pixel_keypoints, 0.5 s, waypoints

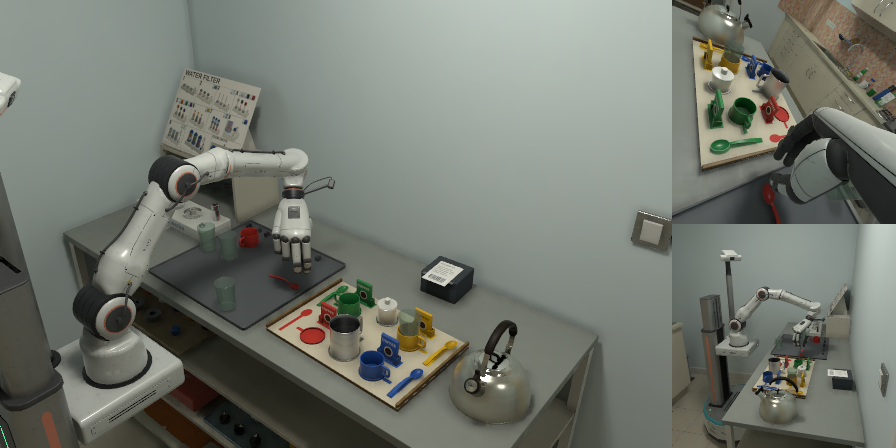R -99 118 1886, 1 88 48, 2 48 -88, 22, tips 21 45 177, 34 88 178, 9 88 178, -14 57 94, -30 56 84. Base. Camera 1113, -1 -88 -48

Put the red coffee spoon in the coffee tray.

R447497522452545518445553525t500500500i500499500m500499500r500500499l500500499 B500500499
